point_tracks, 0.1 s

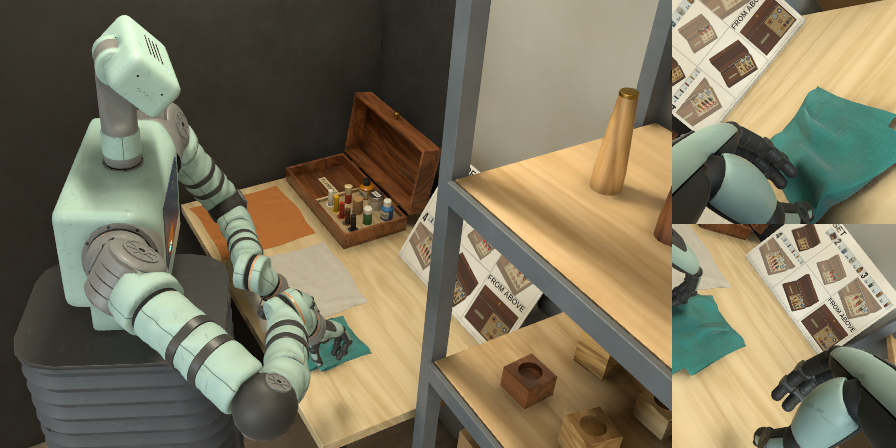R -16 257 1477, -1 81 59, 79 -36 50, 26, tips 13 20 104, 18 59 105, 3 59 105. L -77 227 1685, 0 81 58, -92 22 -32, 24, tips 13 -21 104, 18 -57 105, 4 -57 105. Base. Camera 1218, 0 -81 -59
0: (327.0, 310.0, 1.406)
1: (317.4, 361.5, 1.465)
2: (336.3, 350.8, 1.488)
3: (0.013, 0.020, 0.104)
4: (0.018, 0.059, 0.105)
5: (0.003, 0.059, 0.105)
10: (298.6, 284.1, 1.615)
11: (290.7, 328.4, 1.678)
12: (309.2, 323.1, 1.692)
13: (0.013, -0.021, 0.104)
14: (0.018, -0.057, 0.105)
15: (0.004, -0.057, 0.105)
base: (0.000, 0.000, 0.000)

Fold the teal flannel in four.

0: (327.0, 310.0, 1.406)
1: (317.4, 361.5, 1.465)
2: (336.2, 350.9, 1.488)
10: (300.5, 281.5, 1.601)
11: (292.5, 326.2, 1.664)
12: (310.9, 320.9, 1.678)
